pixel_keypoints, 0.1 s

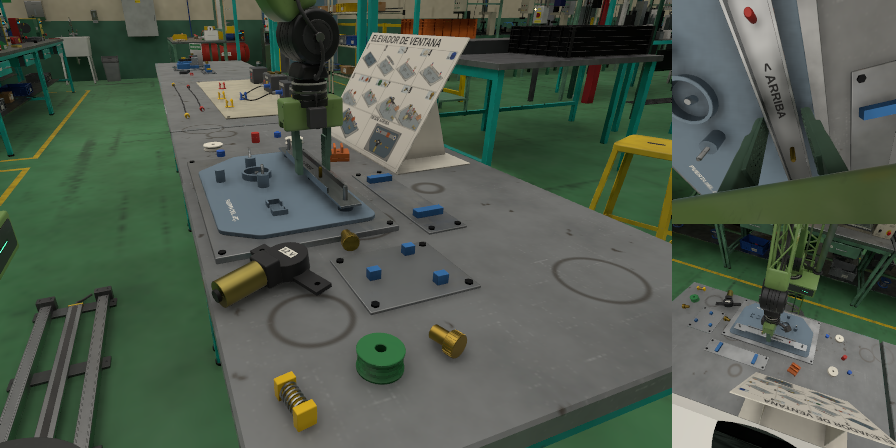R -45 -102 859, 2 90 43, 93 -17 33, 44. Base. Camera 301, -1 -91 -42

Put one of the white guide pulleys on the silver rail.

R474320496459417495493411498
